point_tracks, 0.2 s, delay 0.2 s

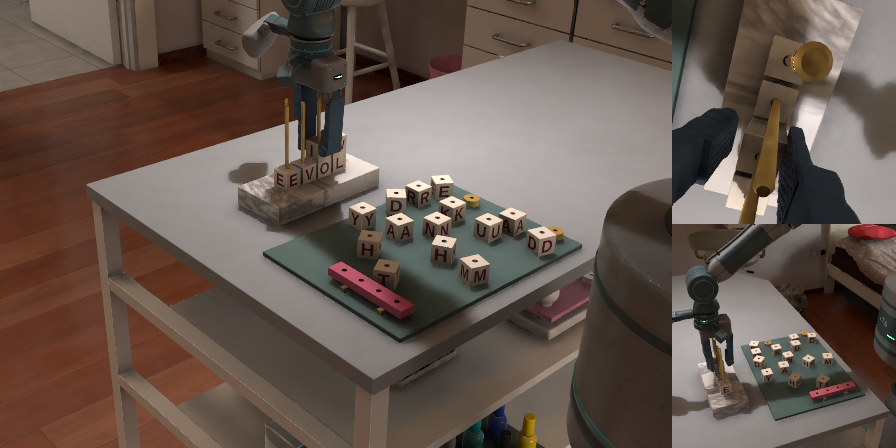R -42 -131 1499, -3 88 47, -70 -36 62, 36. Base. Camera 679, 2 -88 -47
0: (309.6, 68.9, 1.442)
1: (320.7, 146.3, 1.482)
2: (296.6, 135.7, 1.517)
base: (0.000, 0.000, 0.000)

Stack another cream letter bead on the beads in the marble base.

0: (308.4, 37.8, 1.421)
1: (319.8, 117.2, 1.460)
2: (295.4, 107.1, 1.495)
